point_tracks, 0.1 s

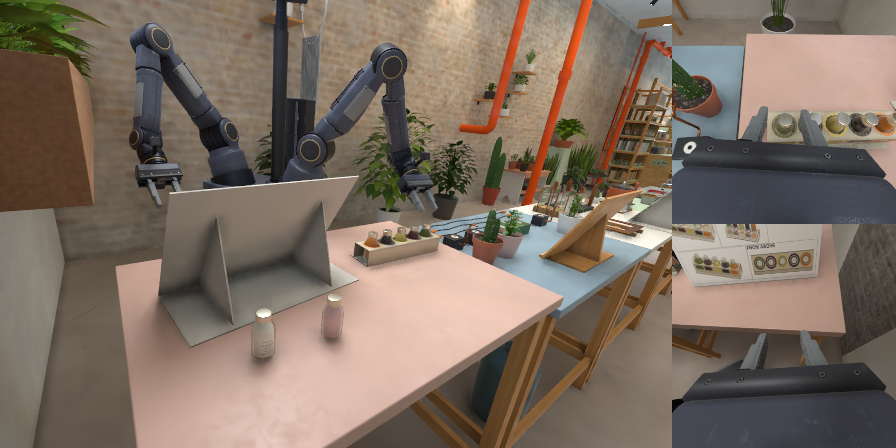R -464 -61 885, 47 83 -30, -72 17 -67, 46. L 297 -53 1032, 31 85 -43, -88 9 -46, 46. Base. Camera 403, 9 -94 -33
0: (155.6, 167.5, 0.920)
1: (181.1, 199.6, 0.907)
2: (155.5, 202.6, 0.862)
10: (411.3, 177.5, 1.083)
11: (418.7, 207.3, 1.017)
12: (433.9, 206.0, 1.047)
base: (0.000, 0.000, 0.000)

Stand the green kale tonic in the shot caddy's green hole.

0: (155.6, 167.5, 0.920)
1: (181.1, 199.6, 0.907)
2: (155.5, 202.5, 0.863)
10: (410.1, 165.6, 1.103)
11: (417.2, 194.0, 1.036)
12: (432.2, 193.2, 1.066)
